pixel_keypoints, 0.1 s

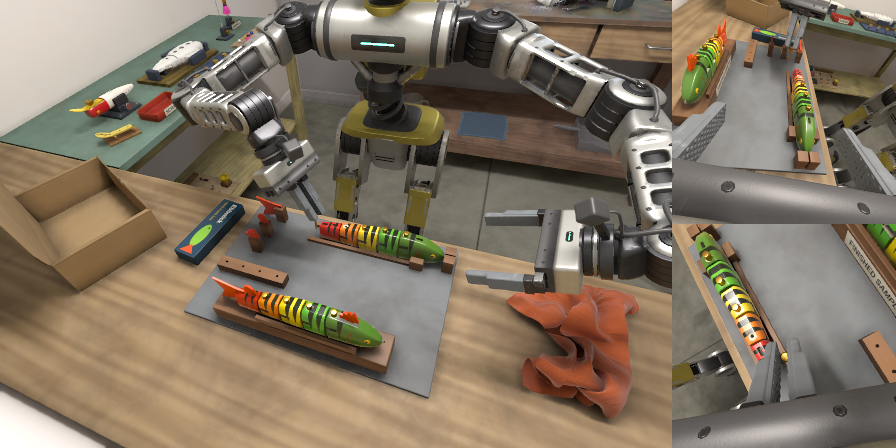R -40 -23 688, 49 78 39, -62 62 -48, 9. L 221 33 540, -79 -1 61, 46 -67 59, 110. Base. Camera 595, -7 -69 -72

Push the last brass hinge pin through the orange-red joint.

R465396504503469506497479512 L744538500
